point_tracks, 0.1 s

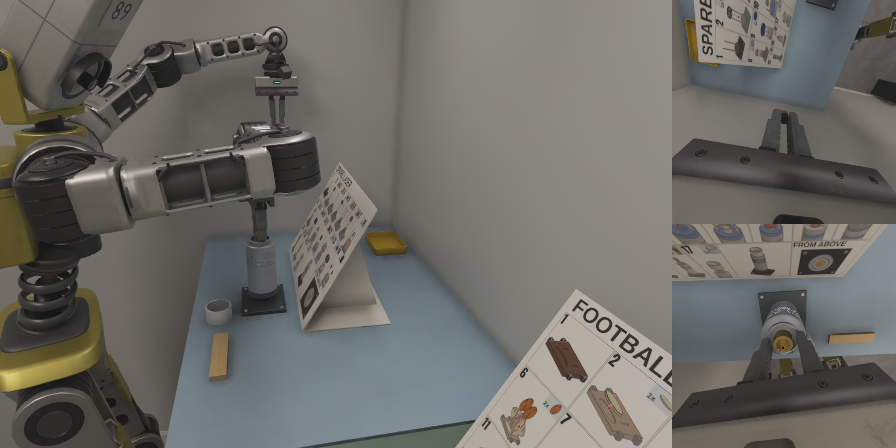R -169 17 965, -1 94 35, 36 33 -87, 35. L -159 -275 1186, -1 93 35, -98 6 -17, 10. Base. Camera 1397, 1 -93 -35
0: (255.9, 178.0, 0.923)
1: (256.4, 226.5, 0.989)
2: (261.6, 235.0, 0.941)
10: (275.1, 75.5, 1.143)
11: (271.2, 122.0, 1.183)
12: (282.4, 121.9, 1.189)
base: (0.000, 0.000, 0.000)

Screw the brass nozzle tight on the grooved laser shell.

0: (255.9, 178.0, 0.923)
1: (250.8, 227.8, 0.981)
2: (267.3, 233.6, 0.949)
10: (275.0, 75.5, 1.143)
11: (273.0, 122.0, 1.184)
12: (280.4, 121.9, 1.188)
